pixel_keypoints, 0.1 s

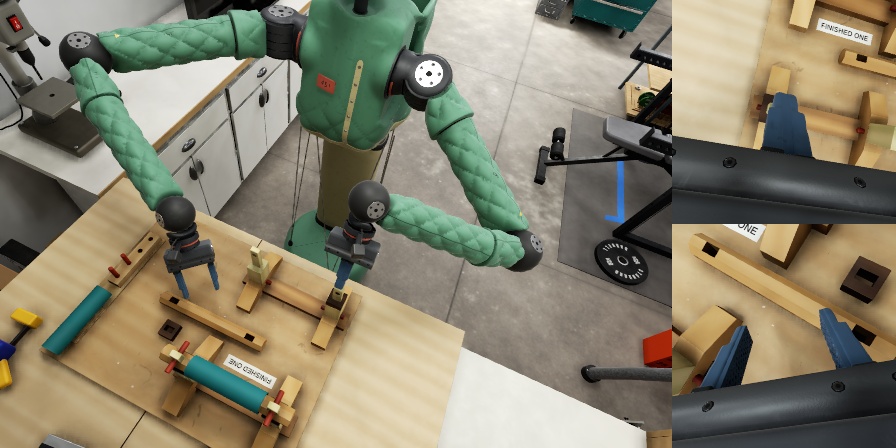R -350 168 956, 16 92 35, -94 25 -22, 66. L 10 135 849, -28 87 40, -92 -36 14, 0. Base. Camera 1018, 10 -55 -83

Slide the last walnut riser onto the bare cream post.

R346544485373604482338611490 L519519500 B500500500
